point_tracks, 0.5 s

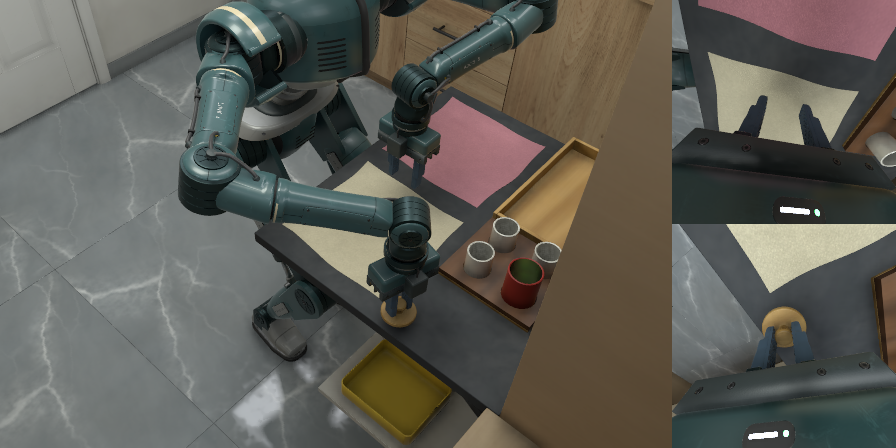R 107 138 1186, -1 67 74, 85 -38 36, 22. L 134 -96 1351, 0 68 74, 73 51 -46, 46. Base. Camera 1001, 0 -67 -74
0: (403.8, 259.0, 1.098)
1: (387.9, 308.9, 1.179)
2: (408.0, 298.6, 1.194)
10: (409.0, 125.1, 1.263)
11: (417.2, 181.4, 1.336)
12: (391.0, 165.5, 1.366)
base: (0.000, 0.000, 0.000)

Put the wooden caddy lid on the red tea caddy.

0: (418.3, 220.6, 1.035)
1: (403.0, 274.9, 1.118)
2: (419.1, 266.9, 1.129)
10: (409.0, 125.0, 1.263)
11: (417.2, 181.4, 1.336)
12: (391.0, 165.4, 1.366)
